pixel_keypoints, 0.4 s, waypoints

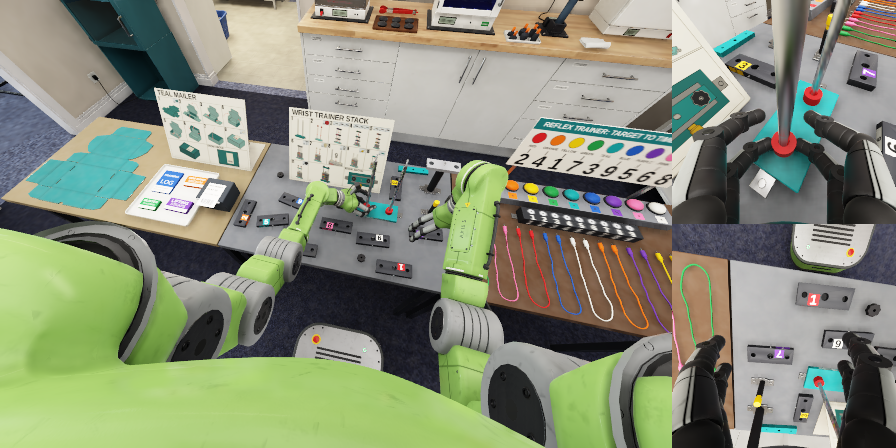R 313 34 701, 0 50 86, -100 -5 3, 126, tips 18 -74 147, 18 74 147, -18 74 147, -18 -74 147. L 133 -84 930, 79 7 61, 30 83 -48, 42, tips 18 29 146, 18 -29 147, -18 -19 146, -18 20 146. Base. Camera 805, 0 -50 -87

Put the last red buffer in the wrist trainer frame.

R615484500 L509463503534479500527459506t500500500i500500500m500490500r500509499 B500500500
